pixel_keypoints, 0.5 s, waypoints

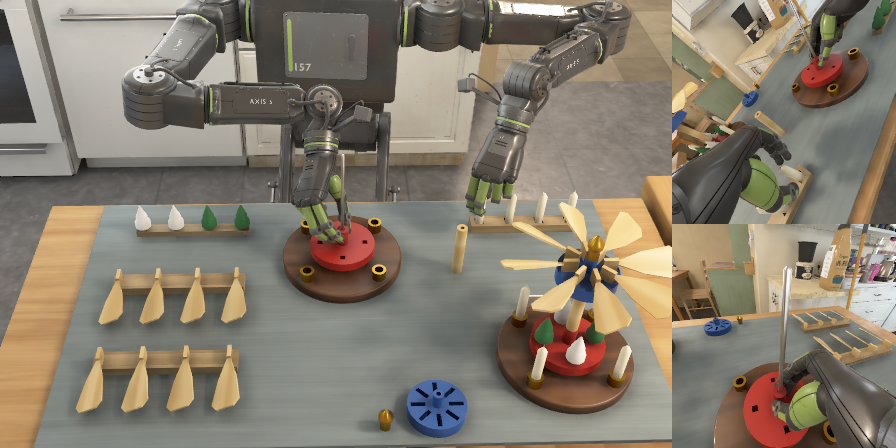R 8 13 1397, 43 85 30, -58 52 -63, 12, tips 15 33 124, 23 61 125, 6 60 125, -10 43 56, -22 42 51. L 264 -43 1460, -1 75 66, 47 -58 66, 32, tips 15 -24 124, 23 -70 125, 6 -71 125, -10 -40 66, -21 -39 59. Base. Camera 1008, 0 -75 -66

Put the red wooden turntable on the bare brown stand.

R473420500511500503496520497t500492500i500507500m500508500r500500501l500500500 L653383500648454497640471503t500492500i500507500m500507500r500500500l500500500 B500500500
